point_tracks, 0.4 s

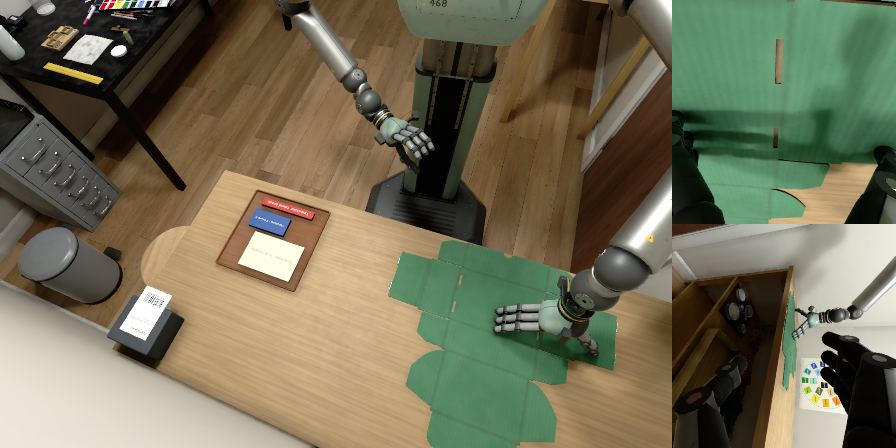R 233 -180 1098, 59 77 -26, 2 -34 -94, 86, tips 0 -53 145, 23 51 147, 0 51 147, -23 51 147. L 472 261 897, 1 60 80, 93 29 -23, 126, tips 0 102 125, 23 -102 128, 0 -101 130, -23 -100 130. Base. Camera 1774, -9 -47 -88
0: (391.3, 129.0, 1.129)
1: (414.0, 167.9, 1.148)
2: (422.4, 149.3, 1.048)
3: (0.000, -0.053, 0.145)
4: (0.023, 0.051, 0.147)
5: (0.000, 0.051, 0.147)
6: (-0.023, 0.051, 0.147)
10: (565.0, 314.8, 0.802)
11: (574.8, 348.2, 0.880)
12: (508.0, 325.4, 0.914)
13: (0.000, 0.102, 0.125)
14: (0.023, -0.102, 0.128)
15: (0.000, -0.101, 0.130)
16: (-0.023, -0.100, 0.130)
base: (0.000, 0.000, 0.000)

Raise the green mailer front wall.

0: (391.3, 129.2, 1.129)
1: (414.0, 168.1, 1.147)
2: (422.4, 149.4, 1.047)
4: (0.023, 0.052, 0.147)
5: (0.000, 0.052, 0.147)
6: (-0.023, 0.052, 0.147)
10: (536.8, 294.3, 0.837)
11: (550.8, 327.1, 0.915)
12: (486.9, 306.0, 0.953)
13: (0.000, 0.098, 0.128)
14: (0.023, -0.100, 0.130)
15: (0.000, -0.100, 0.131)
16: (-0.023, -0.100, 0.131)
